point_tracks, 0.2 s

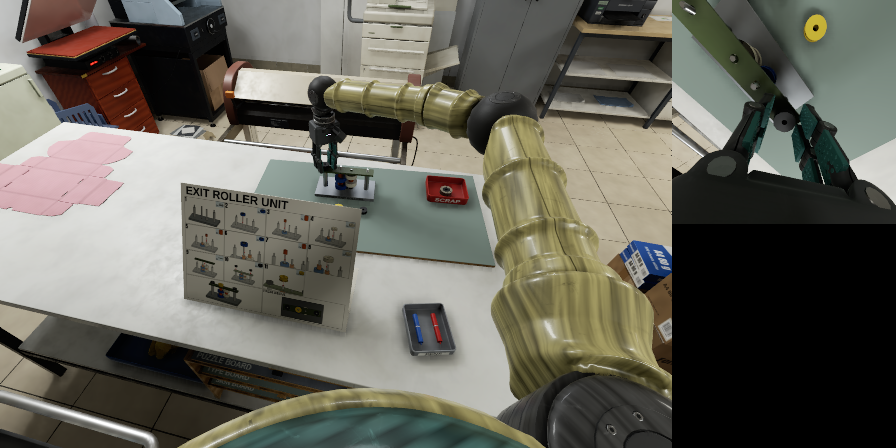R -35 -199 1047, 0 70 71, -89 32 -32, 35. Base. Head -24 46. Camera 727, 0 -70 -72
0: (323.4, 128.6, 0.961)
1: (331.9, 159.8, 1.055)
2: (316.5, 164.3, 1.038)
base: (0.000, 0.000, 0.000)
head: (-0.422, 0.799)

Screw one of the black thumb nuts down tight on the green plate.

0: (323.3, 128.4, 0.960)
1: (331.8, 159.7, 1.055)
2: (316.4, 164.2, 1.037)
head: (-0.420, 0.798)
